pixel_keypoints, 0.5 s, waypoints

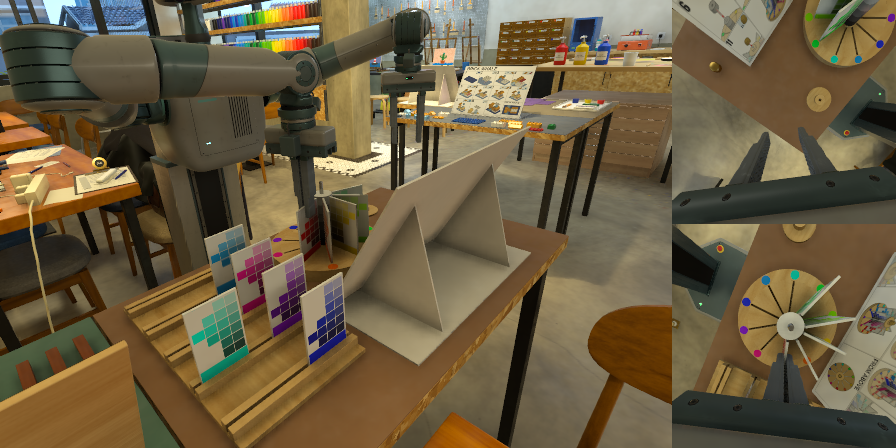R -58 -28 776, 6 90 43, 89 15 -43, 3. L 187 -228 1020, 6 90 43, -100 5 2, 52. Base. Camera 431, -6 -90 -43

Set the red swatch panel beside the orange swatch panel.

R465390499463476503478479495 B500500500
